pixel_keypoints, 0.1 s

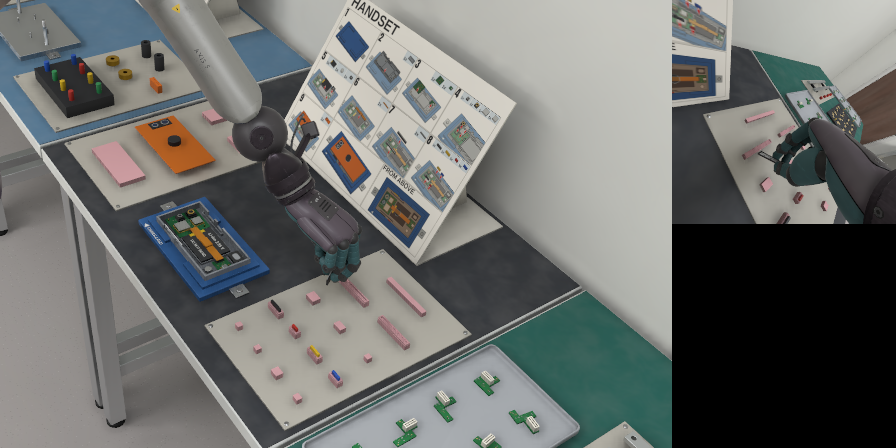R -5 66 1336, -4 80 60, 90 29 -32, 0, tips 15 39 125, 25 53 126, 6 55 125, -10 41 63, -22 40 56. Base. Camera 979, 7 -76 -64

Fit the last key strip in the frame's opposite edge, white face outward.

R486453511477547510488556508t501505499i499497499m500498499r500500500l500500500 B500500500
